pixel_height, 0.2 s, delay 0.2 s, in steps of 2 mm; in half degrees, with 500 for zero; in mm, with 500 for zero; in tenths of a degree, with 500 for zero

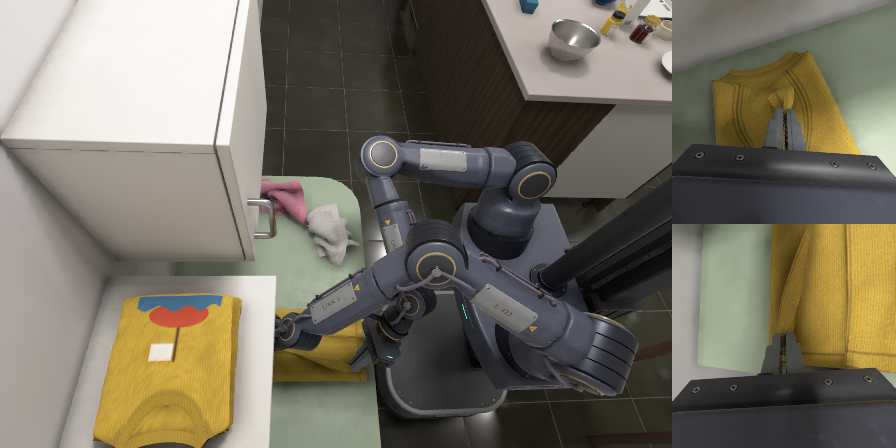R 127 906 171, -48 77 -43, -12 42 90, 5. L -166 901 224, -72 68 11, 30 17 94, 3. Base. Camera 1735, 8 85 52, 100 -9 0

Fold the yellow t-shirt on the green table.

R355362416500500500517 L230335418500500500519
